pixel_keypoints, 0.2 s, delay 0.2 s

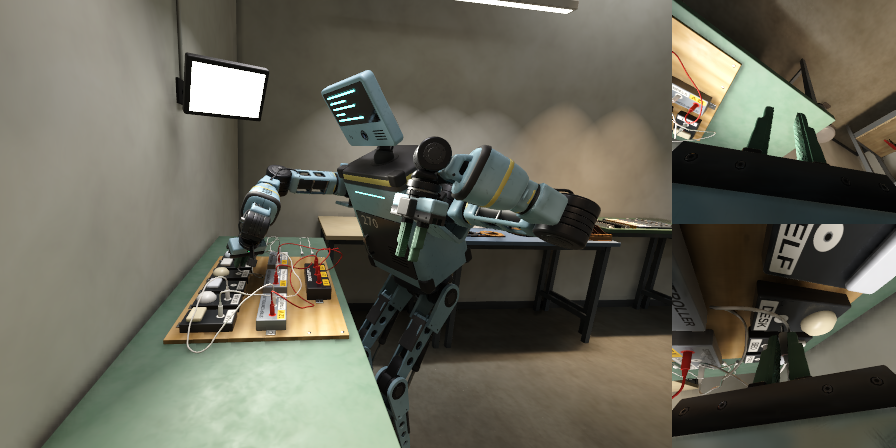R -325 131 1111, -43 62 66, -80 9 -60, 11. L 151 62 697, -22 97 10, 54 20 -82, 27. Base. Camera 443, 5 -98 -21

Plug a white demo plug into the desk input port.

R412531502406560499400561505 B500500500
